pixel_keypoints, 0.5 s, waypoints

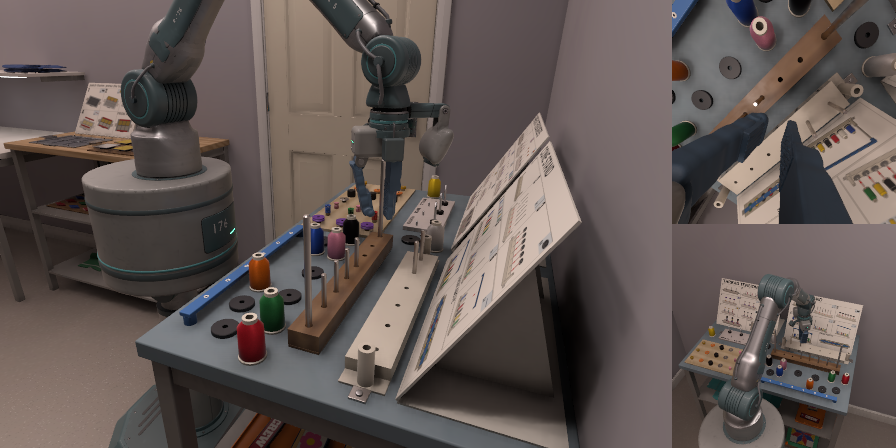R 87 -24 743, 0 93 37, 99 -5 12, 21. Base. Camera 395, 1 -93 -37

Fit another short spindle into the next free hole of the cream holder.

R526403520512501519534499519 B500500500
